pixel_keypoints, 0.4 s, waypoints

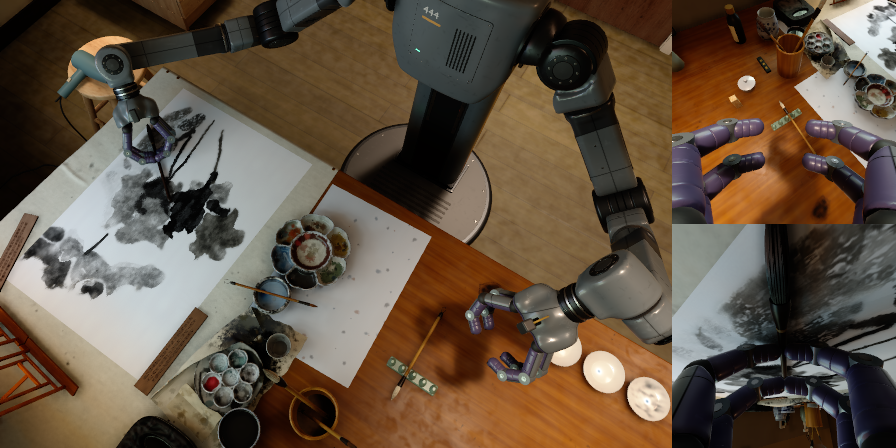R -483 -173 1337, 23 84 49, 93 -34 14, 3, tips 22 -12 156, 22 10 156, -22 7 157, -22 -7 157. L 275 223 905, -55 52 65, -38 -86 35, 45, tips 22 32 156, 22 -32 156, -22 -32 156, -22 32 156. Camera 1943, 0 -39 -92

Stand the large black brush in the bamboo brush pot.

R298330477315397478321394477t500502499i500496498m500494497r500505497 L701642500638653501657707499t500500501i500500500m500500500r500500500
